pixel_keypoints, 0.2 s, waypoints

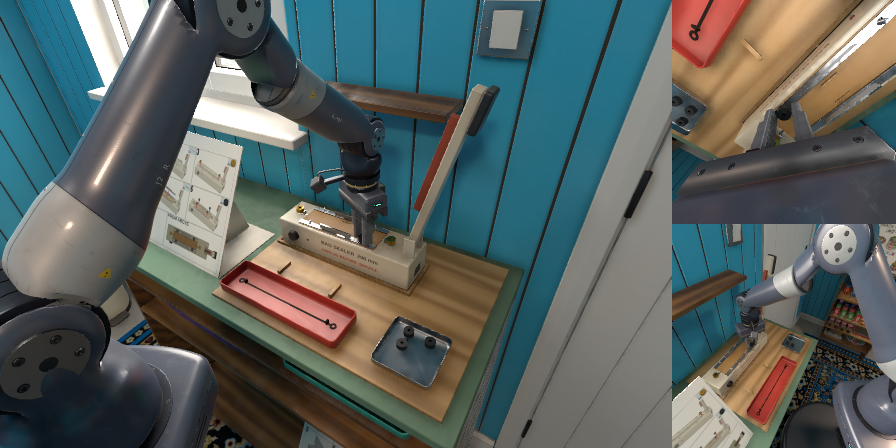R 57 23 805, 6 81 59, -46 -50 73, 24. Base. Camera 600, -6 -81 -59

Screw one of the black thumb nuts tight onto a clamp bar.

R525441499529522502522508496 B500500500
